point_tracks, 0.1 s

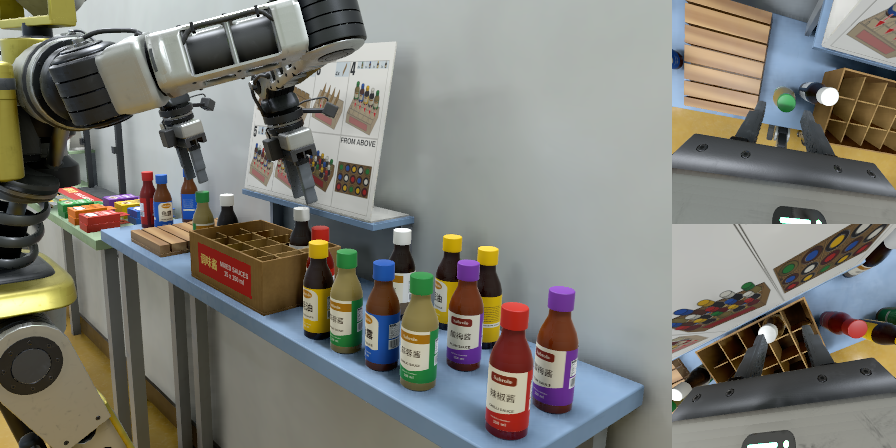R -58 -55 1121, 23 91 33, 42 21 -88, 50. L -302 -105 1335, 20 91 38, 62 18 -77, 50. Base. Camera 390, 0 -97 -23
0: (285.8, 128.4, 1.082)
1: (296.0, 189.3, 1.152)
2: (310.6, 195.8, 1.090)
10: (178.4, 120.3, 1.290)
11: (202.2, 176.3, 1.309)
12: (187.8, 172.3, 1.362)
base: (0.000, 0.000, 0.000)

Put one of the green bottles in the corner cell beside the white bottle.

0: (290.9, 125.1, 1.032)
1: (300.2, 189.0, 1.103)
2: (317.3, 195.6, 1.042)
10: (178.4, 120.1, 1.290)
11: (202.1, 176.1, 1.308)
12: (187.8, 172.1, 1.362)
